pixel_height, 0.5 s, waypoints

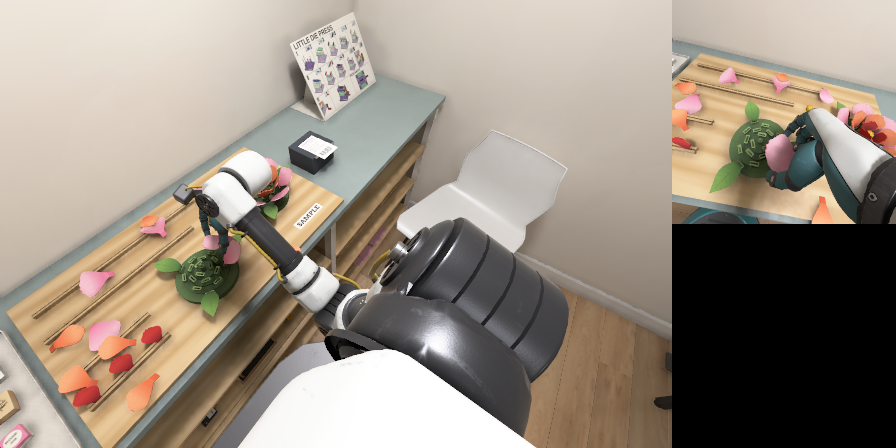R -277 538 362, -17 90 -39, -70 17 70, 40, tips 16 9 124, 15 84 125, 6 43 71, -10 41 63, -21 40 57. Base. Head -53 53. Camera 691, 0 80 60, 100 0 0

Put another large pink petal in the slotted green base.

R180275139479440533485t500503500i500497500m500500501r500500500l500500500 B500500500
